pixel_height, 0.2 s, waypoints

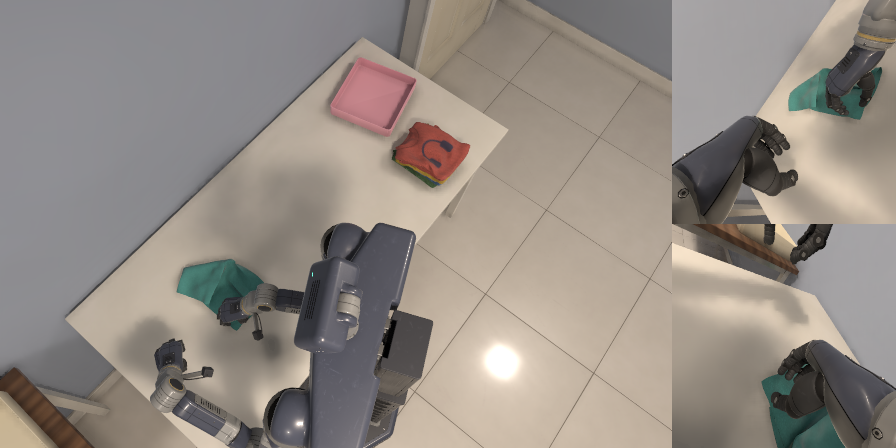R -290 1713 416, -4 100 0, -100 -4 -6, 26, tips 15 27 125, 21 68 125, 4 68 125, -13 68 122, -28 71 109. L -417 1598 279, -2 100 7, 32 7 -94, 31, tips 15 -24 125, 21 -70 125, 4 -70 125, -12 -71 122, -28 -73 109. Base. Camera 1747, 2 91 41, 100 -2 0

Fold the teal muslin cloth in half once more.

R234321027500500500501t500500500i500500500m500500500r500500500l500500500 L181357149t500501500i500500500m500500500r500500500l500500500 B500500500
